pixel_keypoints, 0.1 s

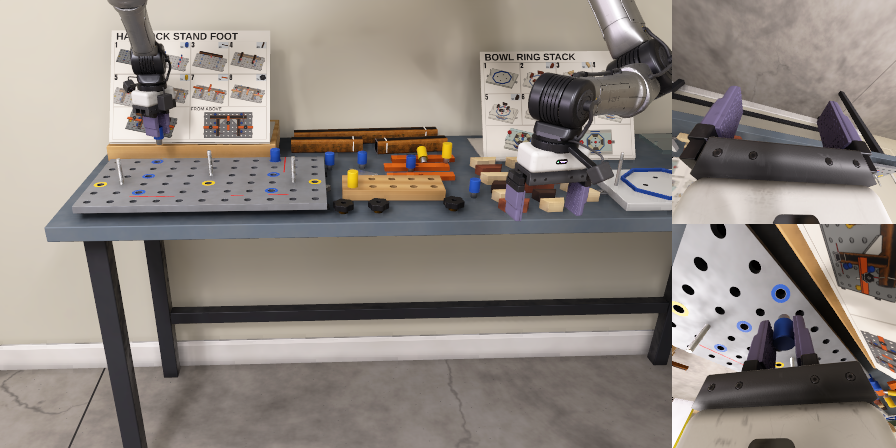R -444 -235 1569, 0 90 43, 49 -38 79, 24. L 333 -27 1007, 0 90 44, -98 9 -18, 94. Base. Camera 593, 0 -90 -44

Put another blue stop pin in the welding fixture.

R313306510317378516322374504 L717366500 B500500500
